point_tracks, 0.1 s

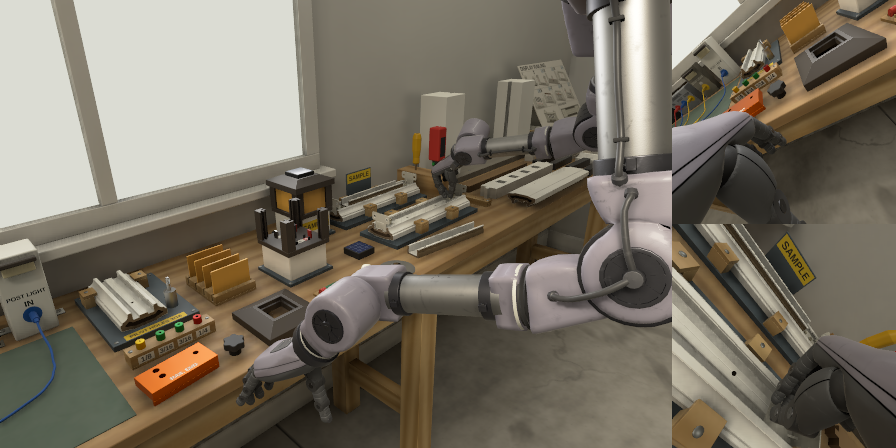R 336 -91 1431, 27 82 51, -67 -23 71, 1, tips 15 39 125, 21 54 126, 5 55 126, -11 41 61, -27 39 55. L -65 269 726, 4 93 37, 85 17 -50, 96, tips 15 12 123, 26 -105 124, 5 -106 125, -16 -106 122, -40 -102 103. Base. Camera 1264, -4 -93 -37
0: (440.9, 157.3, 1.369)
1: (449.8, 193.3, 1.424)
2: (444.1, 192.0, 1.438)
3: (0.015, 0.039, 0.125)
4: (0.021, 0.054, 0.126)
5: (0.005, 0.055, 0.126)
6: (-0.011, 0.041, 0.061)
7: (-0.027, 0.039, 0.055)
10: (286.5, 333.2, 0.681)
11: (324.2, 413.4, 0.697)
12: (263.1, 386.3, 0.755)
13: (0.015, 0.012, 0.123)
14: (0.026, -0.105, 0.124)
15: (0.005, -0.106, 0.125)
16: (-0.016, -0.106, 0.122)
17: (-0.040, -0.102, 0.103)
base: (0.000, 0.000, 0.000)

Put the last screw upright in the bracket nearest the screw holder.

0: (444.1, 154.7, 1.376)
1: (450.3, 192.7, 1.424)
2: (444.7, 191.5, 1.438)
3: (0.015, 0.044, 0.123)
4: (0.021, 0.052, 0.125)
5: (0.005, 0.052, 0.125)
10: (286.8, 333.1, 0.681)
11: (324.5, 413.3, 0.697)
12: (263.4, 386.1, 0.755)
